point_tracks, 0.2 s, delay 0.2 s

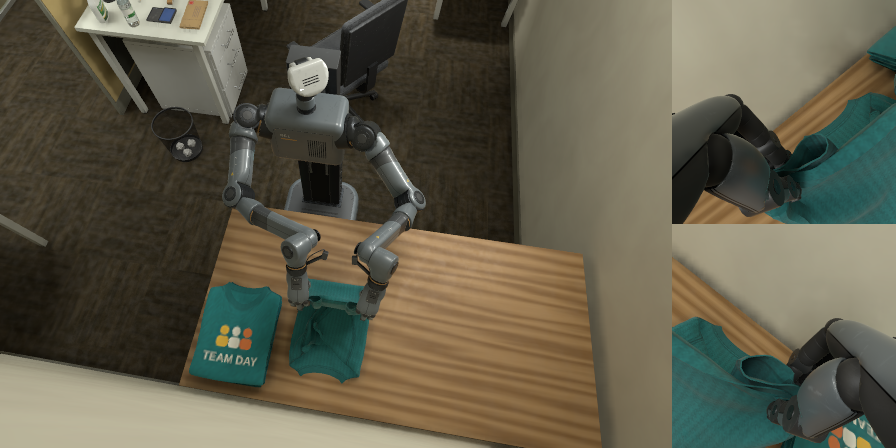R -102 251 1329, 7 44 90, -7 90 -43, 1, tips 17 37 123, 24 54 125, 6 55 124, -13 49 121. L 84 282 1317, -8 42 90, 29 -86 42, 0, tips 16 -35 124, 24 -51 125, 6 -52 125, -13 -48 122. Base. Camera 1557, 0 -41 -91
0: (299.5, 287.4, 1.221)
1: (305.1, 294.7, 1.333)
2: (304.4, 300.9, 1.324)
3: (0.017, 0.037, 0.123)
4: (0.024, 0.054, 0.125)
5: (0.006, 0.055, 0.124)
6: (-0.013, 0.049, 0.121)
10: (365.8, 298.9, 1.209)
11: (361.2, 304.9, 1.322)
12: (359.6, 310.7, 1.313)
13: (0.016, -0.035, 0.124)
14: (0.024, -0.051, 0.125)
15: (0.006, -0.052, 0.125)
16: (-0.013, -0.048, 0.122)
base: (0.000, 0.000, 0.000)

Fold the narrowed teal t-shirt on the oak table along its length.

0: (299.7, 285.9, 1.220)
1: (305.2, 293.8, 1.332)
2: (304.6, 299.6, 1.323)
3: (0.018, 0.051, 0.118)
4: (0.023, 0.045, 0.121)
5: (0.006, 0.051, 0.123)
10: (366.0, 297.4, 1.208)
11: (361.4, 303.8, 1.320)
12: (359.8, 309.5, 1.312)
13: (0.021, -0.072, 0.106)
14: (0.022, -0.029, 0.114)
15: (0.006, -0.041, 0.119)
16: (-0.012, -0.047, 0.121)
base: (0.000, 0.000, 0.001)
